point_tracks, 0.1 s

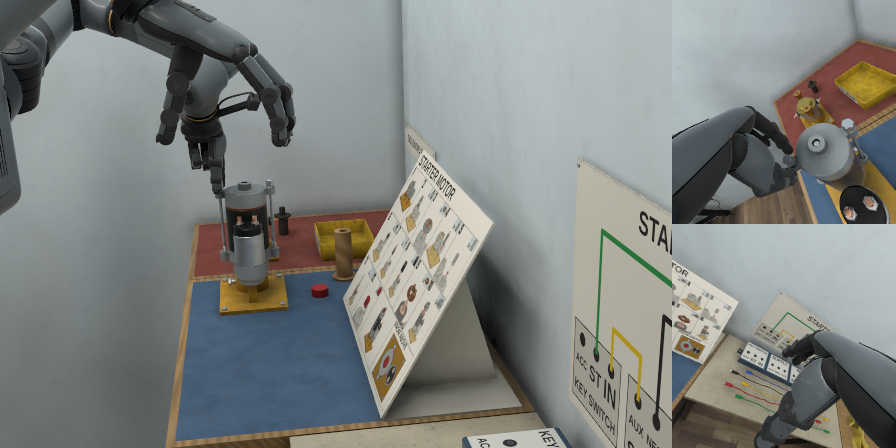R -112 -94 882, 5 95 31, 100 -3 -8, 96, tips 17 -13 122, 29 106 123, 6 107 125, -18 107 121. L -212 -73 1565, 6 95 29, 18 28 -94, 8, tips 16 -30 124, 25 -65 126, 6 -44 66, -13 -42 58. Base. Camera 1461, -5 -95 -31
0: (212.3, 5.9, 0.846)
1: (166.0, 131.2, 0.887)
2: (280.8, 127.3, 0.878)
3: (0.017, -0.013, 0.122)
4: (0.029, 0.106, 0.123)
5: (0.006, 0.107, 0.125)
6: (-0.018, 0.107, 0.121)
10: (208.4, 114.5, 1.530)
11: (215.7, 183.5, 1.552)
12: (214.9, 179.8, 1.578)
13: (0.016, -0.030, 0.124)
14: (0.025, -0.065, 0.126)
15: (0.006, -0.044, 0.066)
16: (-0.013, -0.042, 0.058)
base: (0.000, 0.000, 0.000)

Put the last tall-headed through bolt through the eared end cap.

0: (213.7, 6.0, 0.846)
1: (167.2, 131.2, 0.887)
2: (281.9, 127.4, 0.879)
10: (209.1, 115.3, 1.528)
11: (220.4, 183.9, 1.552)
12: (211.8, 181.1, 1.575)
13: (0.016, -0.029, 0.124)
14: (0.025, -0.064, 0.125)
15: (0.006, -0.044, 0.072)
16: (-0.013, -0.040, 0.064)
